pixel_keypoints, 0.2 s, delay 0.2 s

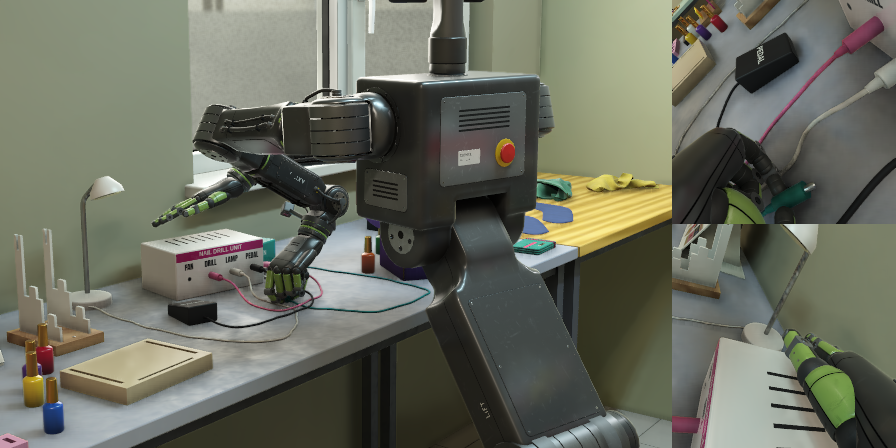R -269 31 2218, -12 99 -6, -94 -13 -32, 31, tips 55 104 75, 27 145 95, 5 154 102, -18 145 97, -40 122 86. L -96 159 2112, 1 98 19, 69 -14 71, 2, tips 17 -35 105, 18 -59 107, 7 -45 62, -10 -42 56, -22 -42 51. Base. Camera 573, 0 -98 -20

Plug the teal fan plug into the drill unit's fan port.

R377435500380523500359518501t500500500i500501499m500500500r500500500l500500501 L449531500456617501445621499t500506502i499496500m500502510r500502506l501503508 B500500500
